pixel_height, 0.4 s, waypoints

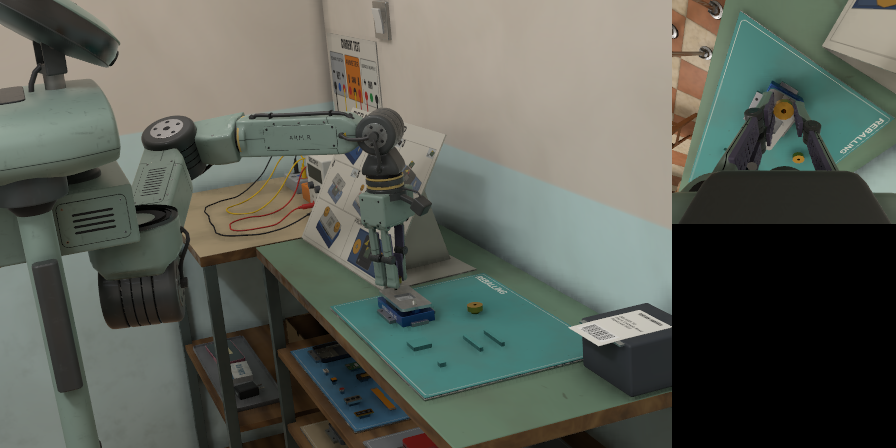R 37 573 1672, 0 100 0, 66 0 75, 24. Camera 638, -3 27 96, 99 11 0

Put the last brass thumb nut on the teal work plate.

R393268073500502500496
